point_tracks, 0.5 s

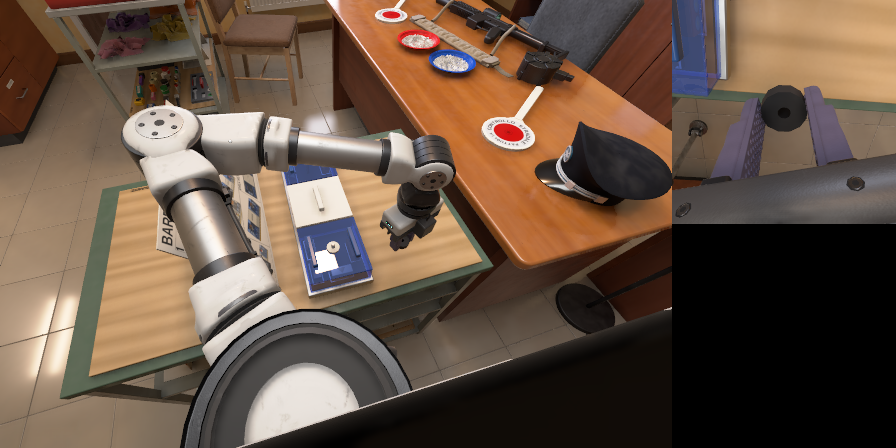R 142 34 616, 1 56 83, 82 -48 32, 31. Base. Camera 666, 0 -56 -83
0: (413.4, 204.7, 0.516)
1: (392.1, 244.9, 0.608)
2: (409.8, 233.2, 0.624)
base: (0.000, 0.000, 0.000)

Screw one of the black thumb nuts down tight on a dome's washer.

0: (343.4, 195.6, 0.509)
1: (340.4, 235.8, 0.603)
2: (343.3, 228.1, 0.614)
